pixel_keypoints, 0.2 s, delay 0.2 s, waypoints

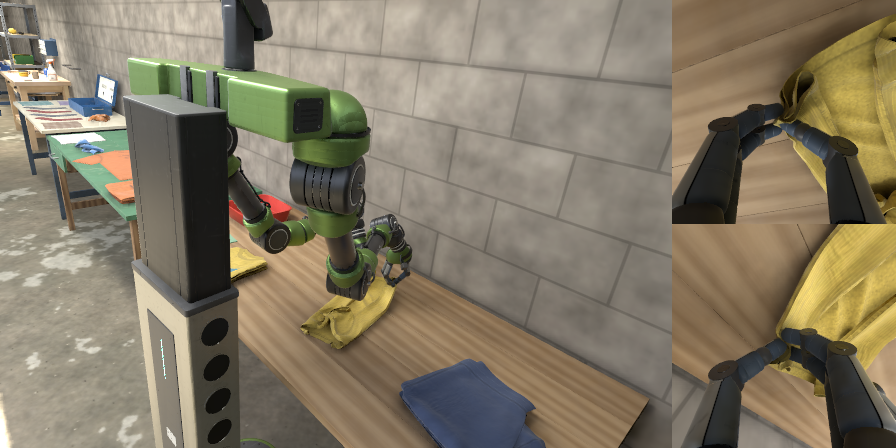R 206 207 1536, -10 89 45, -98 0 -22, 0, tips 0 -6 141, 12 6 143, -12 7 144. L 95 179 1617, 8 86 51, 31 47 -83, 0, tips 0 4 141, 12 -9 144, -12 -8 144. Base. Camera 850, 7 -92 -39

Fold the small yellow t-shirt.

R558532462555575467550576466t500518490i500485493m500484492 L514524462522562474521556474t500484491i500517492m500517492 B500500500
